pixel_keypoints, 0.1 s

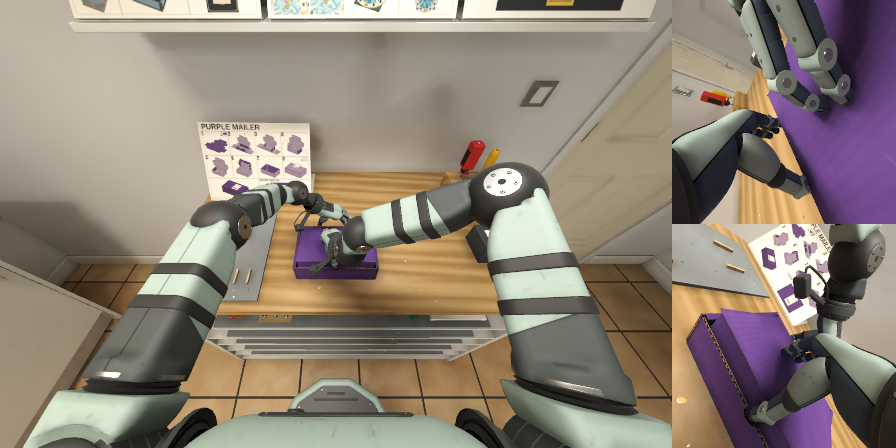R -21 83 679, -4 57 82, -34 -78 52, 81, tips 12 -9 103, 18 81 106, 3 89 105, -11 90 102. L -8 5 782, 4 49 87, -100 6 0, 81, tips 14 6 103, 18 -90 104, 4 -90 105, -11 -90 102. Base. Head 0 50. Camera 1522, 0 -64 -77

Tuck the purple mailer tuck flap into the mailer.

R490508511495562507488526502t498504501i499496501m500500500r500500500 L495472501482503501511500501t504500500i500501500m500500500r500501500 B500500500 E501500
